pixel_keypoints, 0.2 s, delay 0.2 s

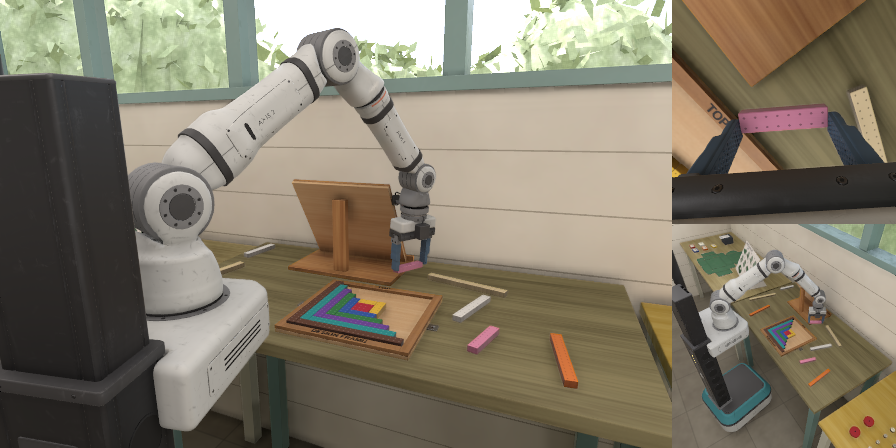R 190 99 1146, -3 95 31, 85 -14 51, 82. Base. Camera 440, -2 -97 -24

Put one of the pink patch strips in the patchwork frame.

R566496459546567475581561449 B500500500
